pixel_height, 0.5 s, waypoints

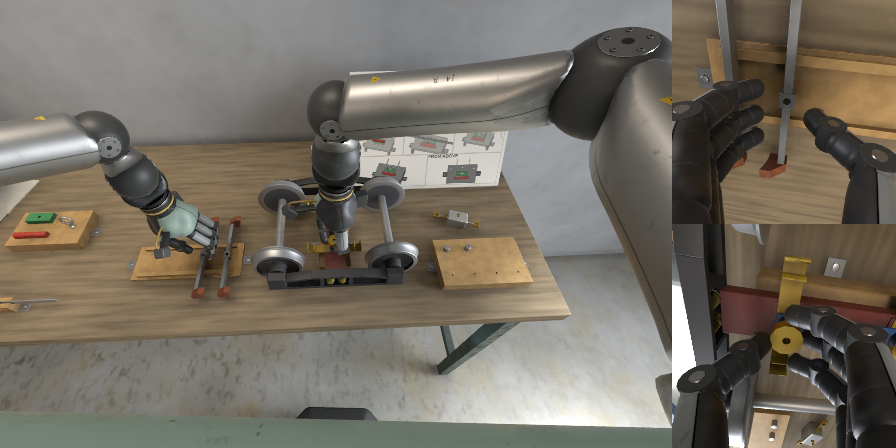R 0 562 364, 0 100 0, -27 0 96, 22, tips 0 -19 145, 23 10 144, 0 21 147, -23 9 144. L -310 616 378, 12 99 0, -99 12 -5, 32, tips 0 25 145, 23 -24 146, 0 -24 147, -23 -24 146. Base. Head 1 54. Camera 679, 0 81 58, 100 0 0

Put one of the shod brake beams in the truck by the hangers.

R335239116500522500509t500495500i500507501m500506500r500507501 L197246063500500500501t500500500i500500500m500500500r500500500 B500500500 E500500
